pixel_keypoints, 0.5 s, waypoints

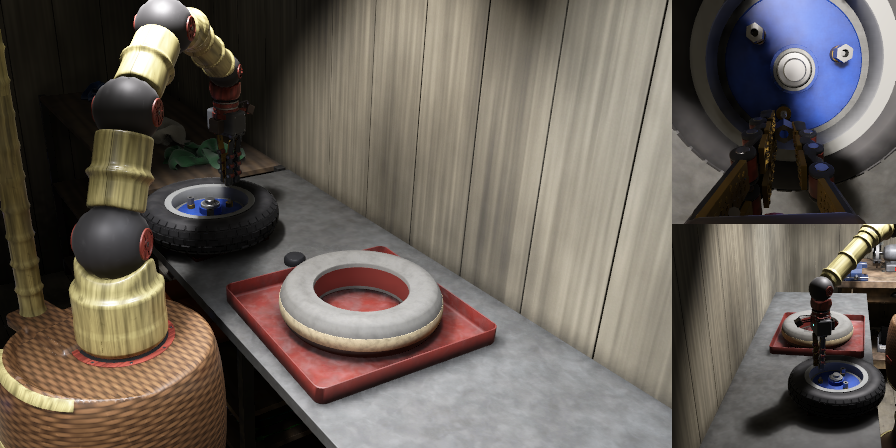R -282 -126 1904, -3 91 42, -81 -27 52, 16. Base. Camera 849, 3 -91 -42

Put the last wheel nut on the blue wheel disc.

R391364501395430503389428499
